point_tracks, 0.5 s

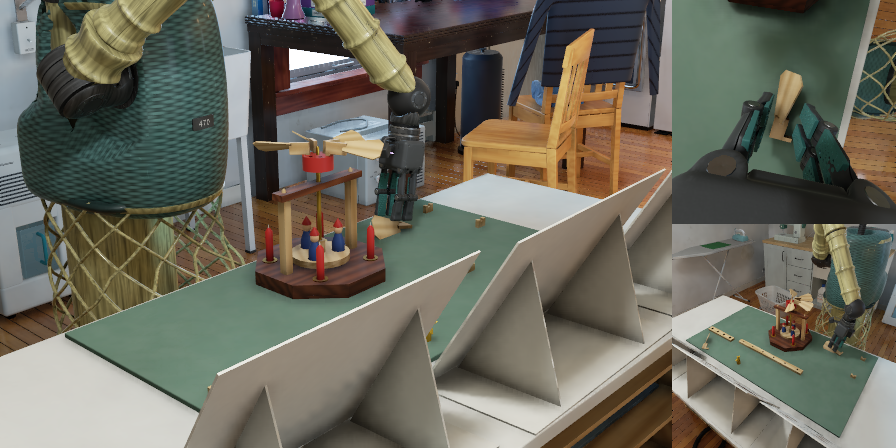R 120 -30 1973, -12 97 19, -60 -22 77, 37. Base. Camera 702, -2 -94 -34
0: (400.8, 150.9, 1.950)
1: (402.2, 211.5, 1.951)
2: (384.2, 205.6, 1.995)
base: (0.000, 0.000, 0.000)

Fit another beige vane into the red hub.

0: (401.2, 160.8, 1.957)
1: (402.8, 221.3, 1.958)
2: (384.7, 215.2, 2.002)
